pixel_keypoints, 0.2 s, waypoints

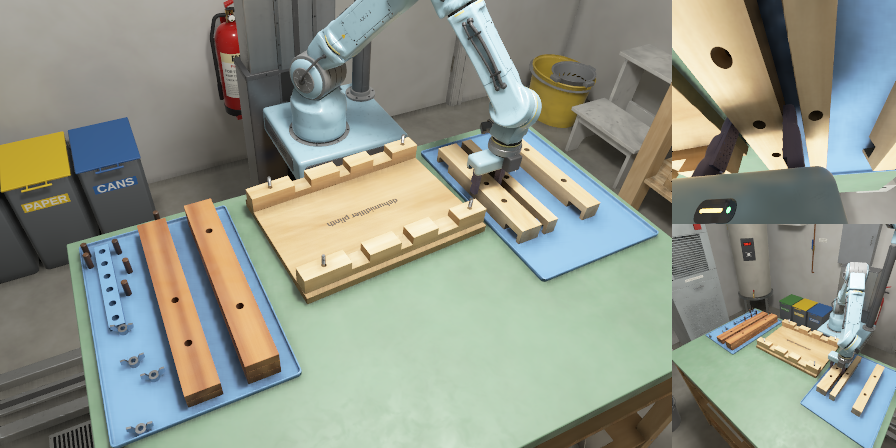R 359 -96 1229, 0 72 69, 91 -29 30, 50. Base. Camera 821, 0 -72 -69

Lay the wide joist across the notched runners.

R669369500651438505663432495
